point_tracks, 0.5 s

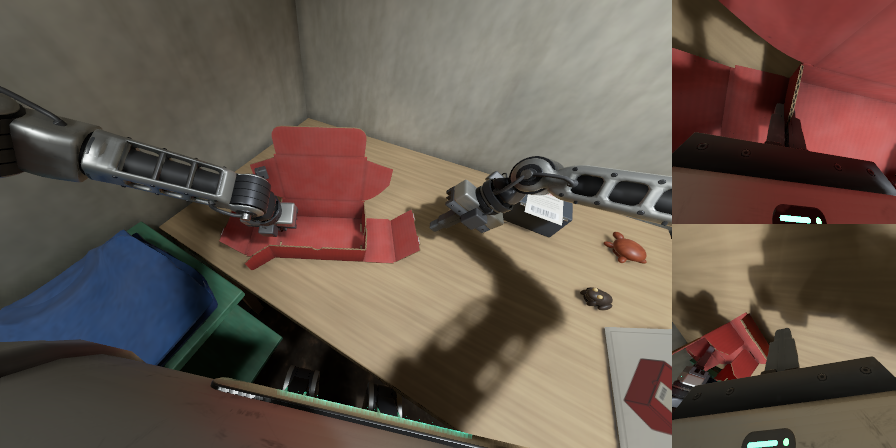R 243 3 544, -47 40 78, 82 54 21, 0. L -141 5 584, 3 26 97, 100 5 -4, 2. Base. Head 10 52. Camera 480, 0 -62 -79
0: (484.2, 200.6, 0.450)
1: (432.2, 222.2, 0.542)
2: (438.1, 226.6, 0.546)
10: (266.1, 210.8, 0.468)
11: (285.2, 225.2, 0.583)
12: (276.7, 224.8, 0.584)
base: (0.000, 0.000, 0.000)
head: (0.180, 0.906)

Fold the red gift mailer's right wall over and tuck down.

0: (458.6, 213.5, 0.493)
1: (407.8, 228.5, 0.568)
2: (412.2, 232.7, 0.577)
10: (266.8, 212.0, 0.475)
11: (285.5, 227.1, 0.590)
12: (276.8, 226.6, 0.591)
